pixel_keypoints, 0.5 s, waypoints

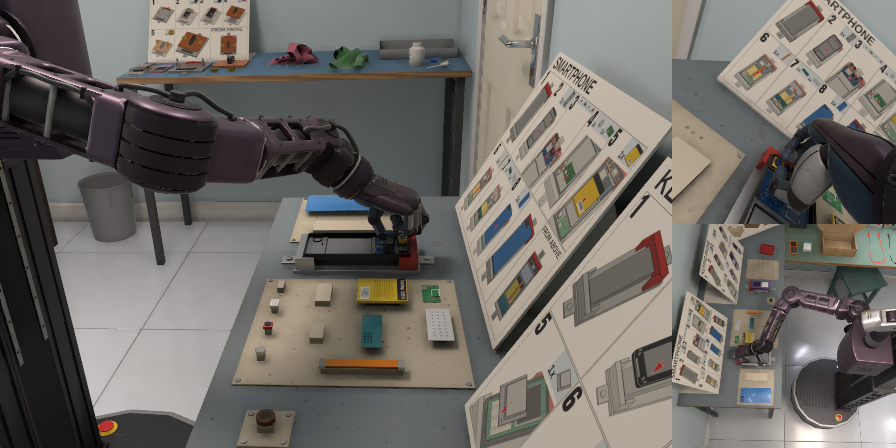R 101 23 930, 21 87 45, 98 -16 -15, 3, tips 15 27 90, 16 49 92, 5 37 56, -8 35 50, -18 34 46. Base. Camera 1234, -4 -91 -41

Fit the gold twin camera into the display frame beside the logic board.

R551417497559525501571522502t501504499i500497499m500500500r500500500l500500500 B500500500
